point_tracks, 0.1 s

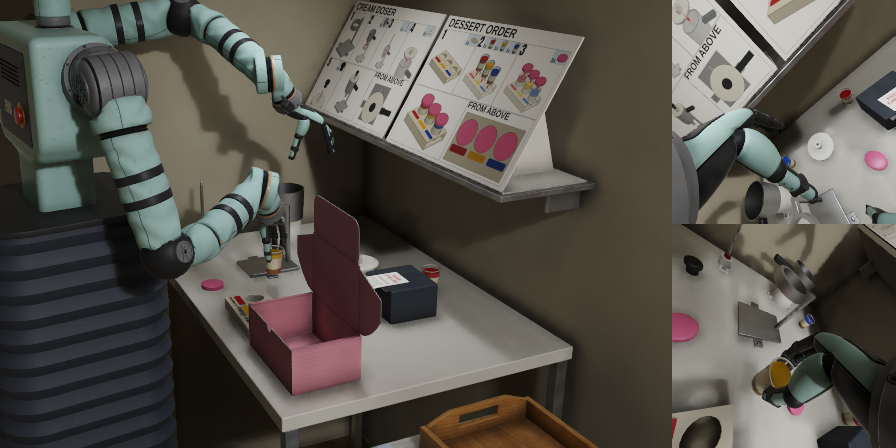R -137 63 1844, -1 94 33, 28 -32 91, 34, tips 13 14 104, 18 60 105, 3 61 105. L -53 -156 1851, -1 94 33, -84 17 -52, 81, tips 13 10 103, 18 -89 104, 3 -89 105. Base. Camera 765, 1 -94 -33
0: (271.0, 199.4, 1.804)
1: (267.6, 256.2, 1.820)
2: (276.2, 247.7, 1.868)
3: (0.013, 0.014, 0.104)
4: (0.018, 0.060, 0.105)
5: (0.003, 0.061, 0.105)
10: (310.9, 97.0, 1.812)
11: (291.0, 154.5, 1.825)
12: (330.2, 148.6, 1.877)
13: (0.013, 0.010, 0.103)
14: (0.018, -0.089, 0.104)
15: (0.003, -0.089, 0.105)
base: (0.000, 0.000, 0.000)

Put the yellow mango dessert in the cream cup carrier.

0: (266.7, 203.0, 1.759)
1: (263.3, 259.9, 1.781)
2: (272.1, 253.8, 1.815)
3: (0.014, 0.033, 0.101)
4: (0.017, 0.048, 0.102)
5: (0.003, 0.054, 0.103)
10: (310.7, 97.0, 1.812)
11: (290.9, 154.6, 1.825)
12: (330.1, 148.6, 1.877)
